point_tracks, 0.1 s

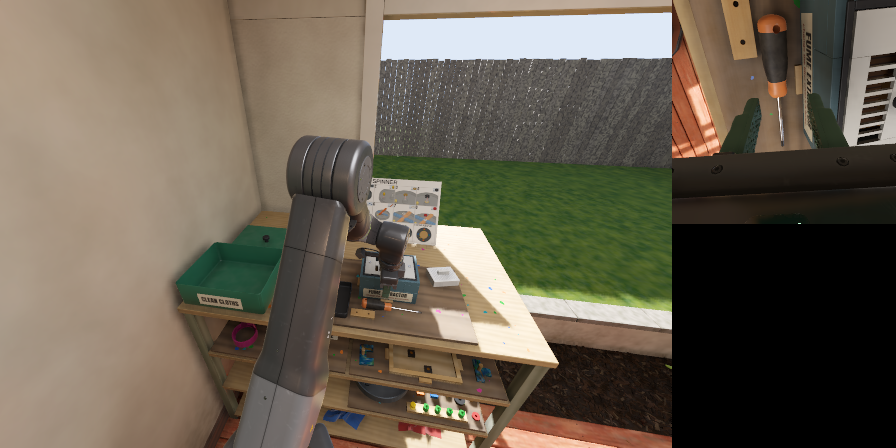R 159 202 831, 3 74 67, 15 -67 73, 43. Camera 1577, 0 -86 -52
0: (388.9, 262.3, 0.750)
1: (384.6, 294.7, 0.808)
2: (384.9, 278.0, 0.854)

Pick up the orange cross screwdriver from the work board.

0: (385.0, 271.7, 0.769)
1: (381.2, 301.7, 0.830)
2: (381.8, 286.3, 0.872)
